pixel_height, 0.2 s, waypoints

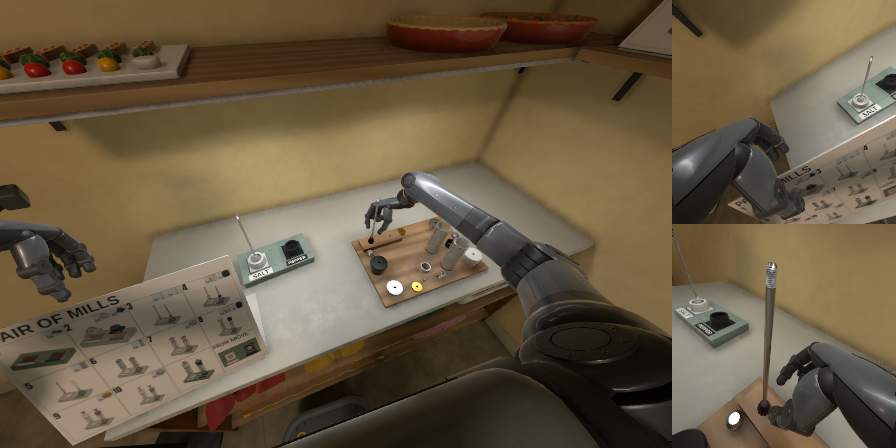R 140 594 537, -25 90 -37, -68 11 73, 17, tips 17 24 123, 26 69 125, 6 44 75, -13 40 67. L -448 340 190, 18 94 -30, 50 -35 -79, 59, tips 17 -9 124, 27 -85 125, 6 -85 125, -16 -85 121. Base. Head -16 47. Camera 678, 0 73 68, 100 0 0

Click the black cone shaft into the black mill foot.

R372233061500500500495t500505499i499496500m500500499r500500500 L071278337500500500499t500500500i500500500m500500500r500500500 B500500500
